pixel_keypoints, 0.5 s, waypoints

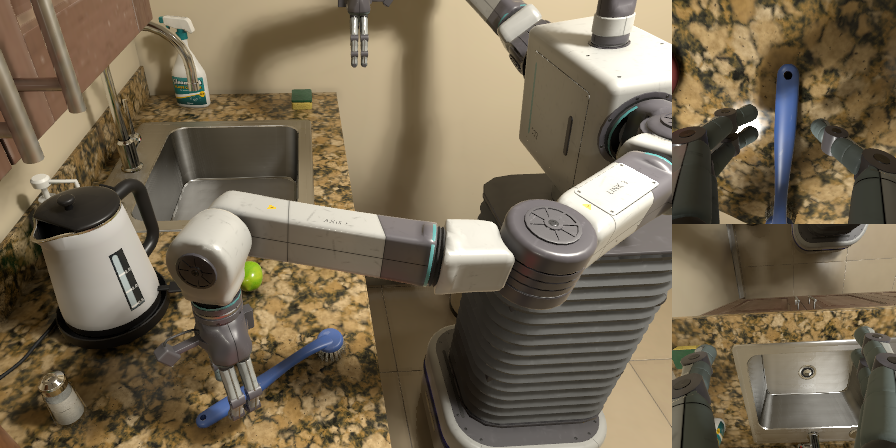R 50 -425 1175, 0 80 60, 6 60 -80, 126, tips 0 -75 146, 12 74 147, -12 74 147. L -146 229 666, -2 84 54, -57 -45 69, 50, tips 0 35 145, 12 -33 147, -12 -33 147. Camera 628, 1 -80 -60

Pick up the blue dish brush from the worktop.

R521162500517227500522255500 L390673526389735525411791522t500500500i500500500m500500500
